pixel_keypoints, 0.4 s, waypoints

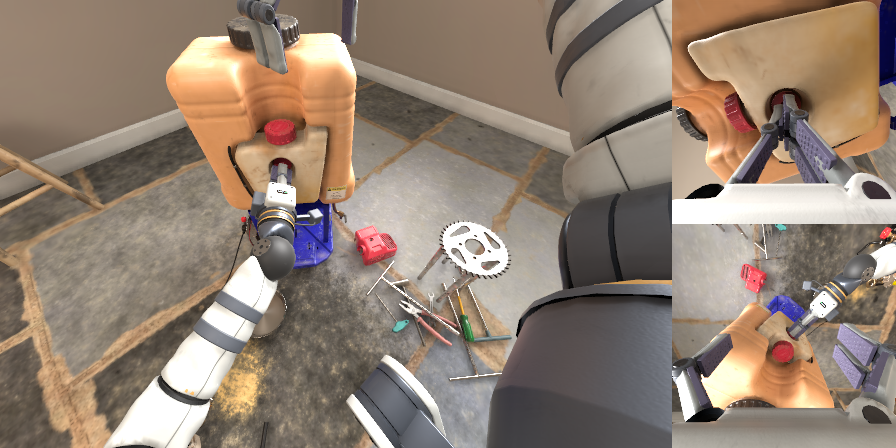R -29 -223 295, 0 59 81, -70 57 -42, 120. L -121 -118 502, -10 -74 66, -34 65 68, 0. Camera 747, 0 -59 -81

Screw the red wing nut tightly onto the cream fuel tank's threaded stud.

L442473507446424506444412504
